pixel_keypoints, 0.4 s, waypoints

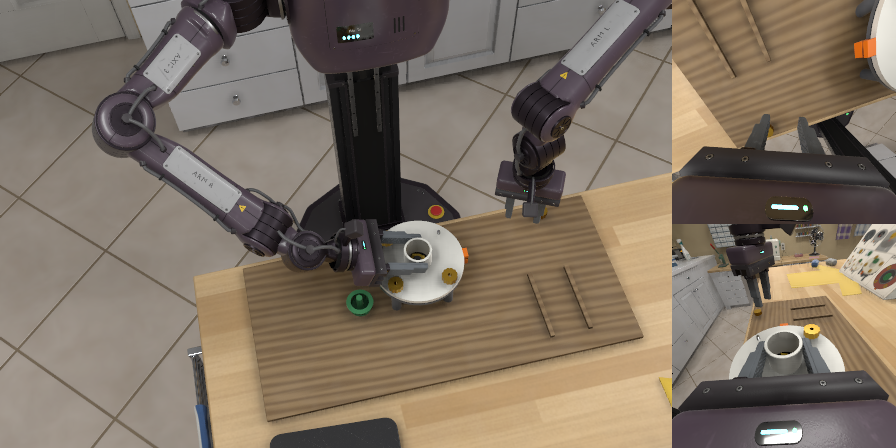R 144 52 1432, 96 2 29, 14 84 -53, 50. L 344 -20 1479, 8 52 85, -96 -20 21, 40. Base. Camera 1366, -8 -52 -85

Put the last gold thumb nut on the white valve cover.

R517541500576520498583563502 L714409529689473521720458534 B500501500
